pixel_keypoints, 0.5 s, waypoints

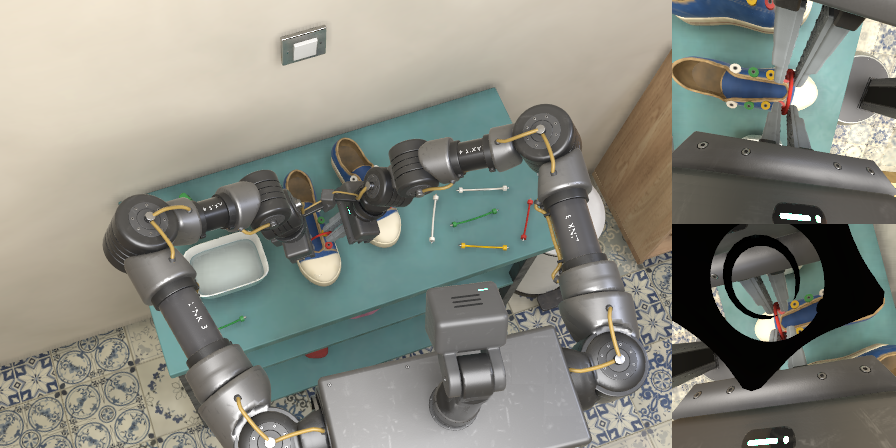R -9 16 1880, -50 40 77, -27 -92 30, 10. L -57 36 1886, 23 26 94, 25 92 -31, 10. Base. Camera 2674, 3 -38 -92

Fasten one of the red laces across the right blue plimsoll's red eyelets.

R526491521497530523495516521 L448522514469542515466527512 B500500500
